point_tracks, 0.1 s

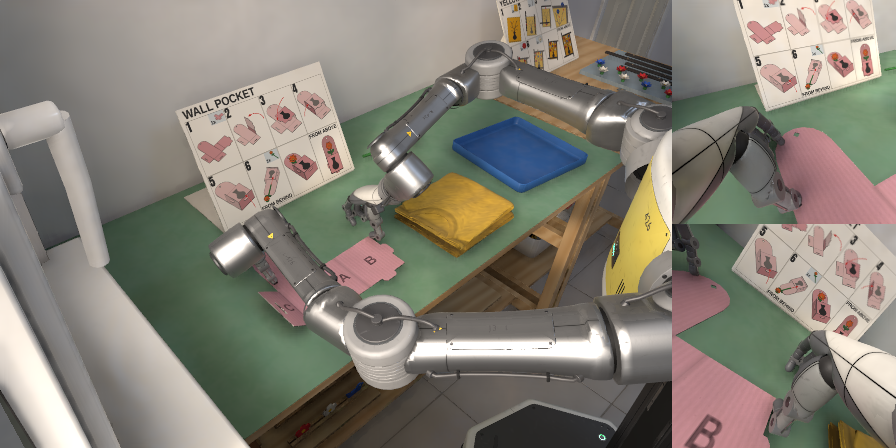R 63 15 1316, -2 77 64, -67 -48 56, 28, tips 15 20 123, 17 82 124, 6 47 80, -11 44 71. L -159 90 1208, 36 52 77, 61 50 -62, 50, tips 11 -4 133, 17 -93 136, 6 -47 78, -11 -44 70. Base. Camera 858, 2 -77 -64
0: (364.2, 188.6, 1.240)
1: (368.8, 234.5, 1.303)
2: (354.6, 224.6, 1.330)
3: (0.015, 0.020, 0.123)
4: (0.017, 0.082, 0.124)
5: (0.006, 0.047, 0.080)
6: (-0.011, 0.044, 0.071)
10: (234.1, 236.8, 1.115)
11: (270.3, 273.3, 1.187)
12: (253.4, 256.0, 1.230)
13: (0.011, -0.004, 0.133)
14: (0.017, -0.093, 0.136)
15: (0.006, -0.047, 0.078)
16: (-0.011, -0.044, 0.070)
base: (0.000, 0.000, 0.000)

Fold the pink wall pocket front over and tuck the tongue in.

0: (361.4, 177.5, 1.213)
1: (366.0, 224.8, 1.277)
2: (352.0, 215.1, 1.303)
3: (0.014, 0.020, 0.122)
4: (0.017, 0.080, 0.124)
5: (0.006, 0.047, 0.081)
6: (-0.011, 0.044, 0.072)
10: (235.5, 243.0, 1.124)
11: (271.0, 278.5, 1.196)
12: (254.9, 261.6, 1.237)
13: (0.011, -0.007, 0.134)
14: (0.016, -0.094, 0.136)
16: (-0.011, -0.043, 0.069)
